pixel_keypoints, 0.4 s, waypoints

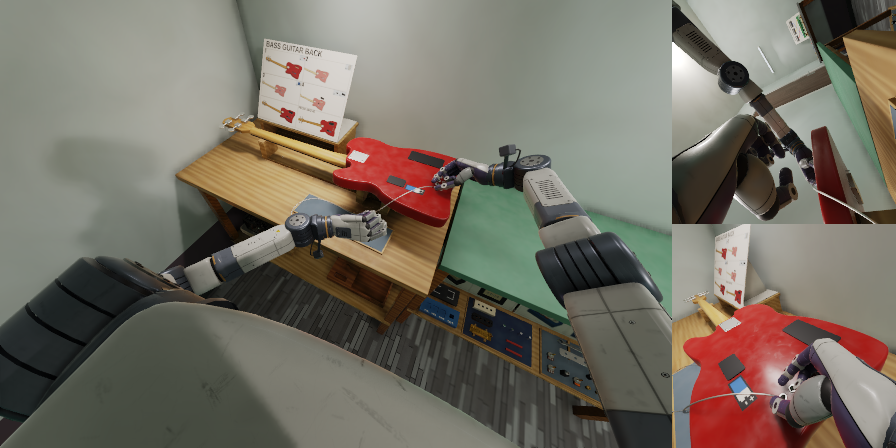R 317 -127 699, -74 44 51, -6 -80 60, 6, tips 15 31 124, 16 62 125, 7 43 74, -10 41 65, -22 39 58. L 122 -18 627, 77 -46 44, -63 -43 65, 5, tips 17 -32 106, 18 -61 108, 7 -44 74, -10 -40 66, -22 -39 59. Base. Head 26 53. Camera 1440, 0 -60 -80

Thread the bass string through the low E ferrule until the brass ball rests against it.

R637396475602442483597431491t500499500i500501500m500500500r500499501l500500501 L510521500538485504547493496t500501501i500501500m500500500r500500500l500500500 B500500500 E499500
